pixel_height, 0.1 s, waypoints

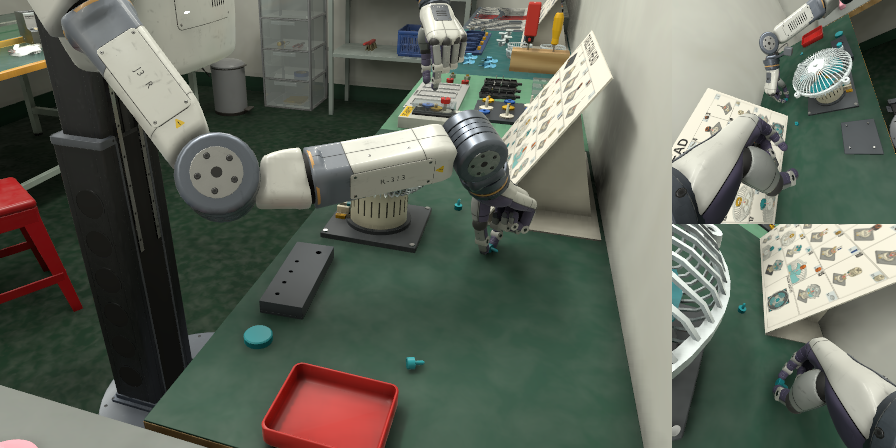R 243 445 751, 0 100 1, 74 -1 67, 2, tips 15 35 124, 16 59 125, 7 45 64, -10 42 57, -22 42 52. L 185 268 1076, -1 100 0, -19 0 98, 18, tips 15 -24 124, 15 -70 125, 6 -44 74, -10 -40 66, -21 -39 60. Base. Camera 459, 0 48 88, 100 0 0

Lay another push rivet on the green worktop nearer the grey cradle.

R488243014500500500498t500503499i501497499m500500500r500499500l500500500 L430079192500500500501t500501500i500500500m500500500r500500500l499500499 B500500500
